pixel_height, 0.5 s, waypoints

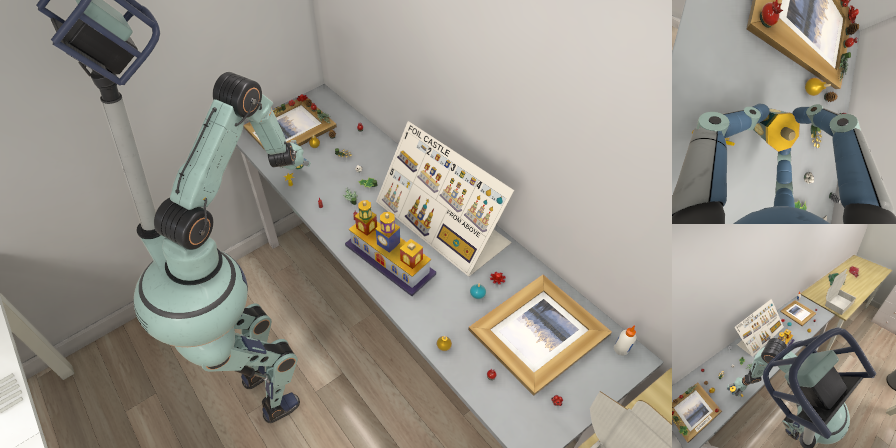R -290 1391 1543, 6 70 71, 88 -38 30, 35, tips 0 -28 146, 17 10 144, -25 15 146. Base. Camera 1474, -8 75 65, 99 10 0

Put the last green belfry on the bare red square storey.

R331157167504529502486t500517493i484490491m520486490
